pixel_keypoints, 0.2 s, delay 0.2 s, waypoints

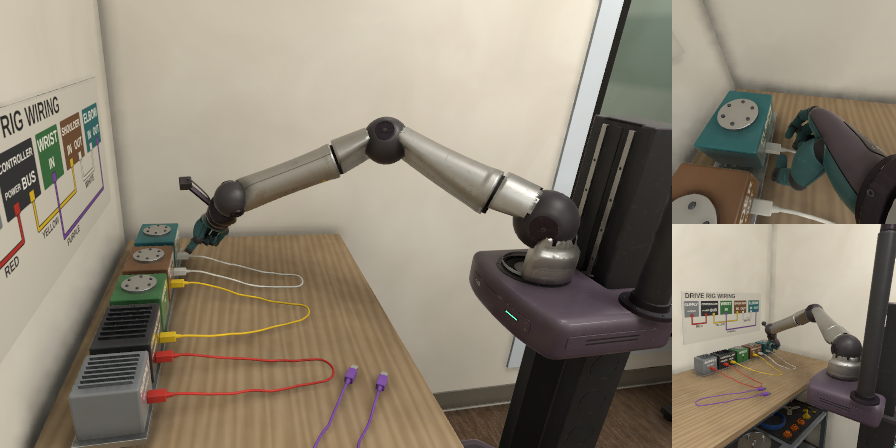R -363 60 1121, -60 77 24, -4 -33 94, 15, tips 16 26 106, 17 69 108, 7 43 72, -10 40 63, -21 39 58. Base. Camera 1380, 7 -93 -37

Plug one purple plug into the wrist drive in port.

R407492410380548438387542432t501501500i500499499m500501501r500500502l500501502 B500500500
